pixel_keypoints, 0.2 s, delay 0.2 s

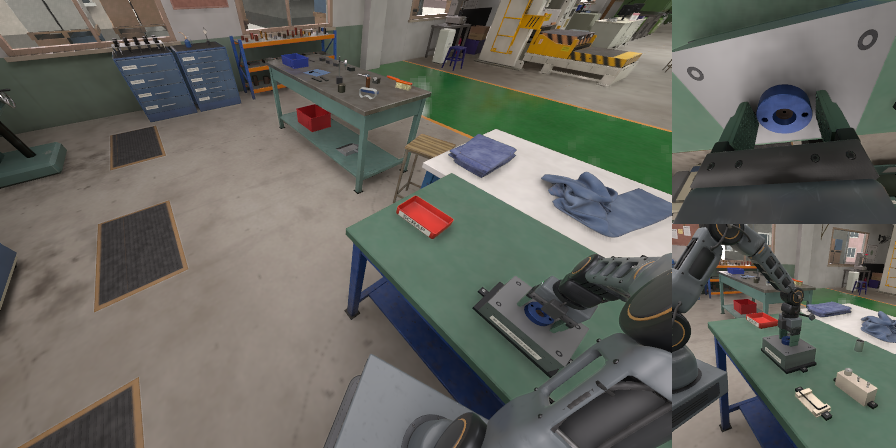R 543 236 595, 0 68 73, 57 61 -56, 72. Base. Camera 684, 0 -68 -73

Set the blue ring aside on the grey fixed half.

R737600500692619482712643519 B500500500
